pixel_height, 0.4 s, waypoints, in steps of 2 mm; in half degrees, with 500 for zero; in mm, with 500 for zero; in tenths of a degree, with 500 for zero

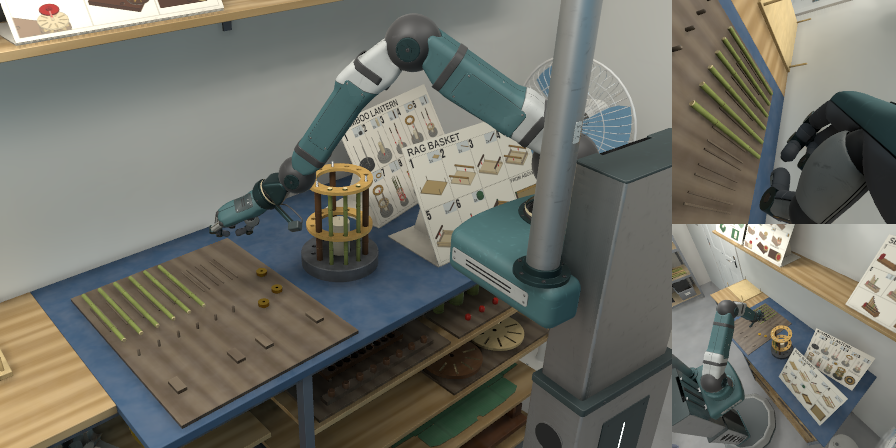R -242 756 1327, -24 83 50, -95 -10 -29, 3, tips 18 34 105, 18 60 106, 6 44 72. Base. Camera 1764, -1 48 88, 100 2 0

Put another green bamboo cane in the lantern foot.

R193280459541464508504t500499502i500502501m500500502 B500500500
